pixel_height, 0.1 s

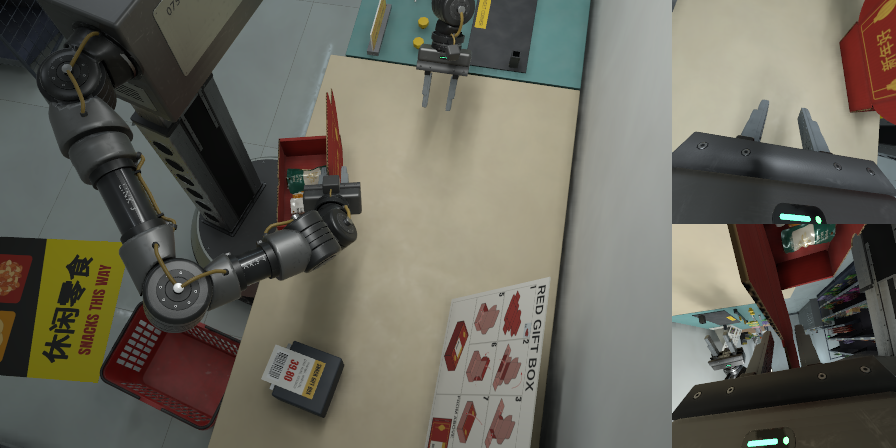R -102 1076 579, -2 51 86, -100 0 -2, 30. L 125 1119 771, -15 79 -60, -97 0 24, 42. Base. Camera 1288, -8 91 40, 100 9 0

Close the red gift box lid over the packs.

R333171209500500500500 L436102169
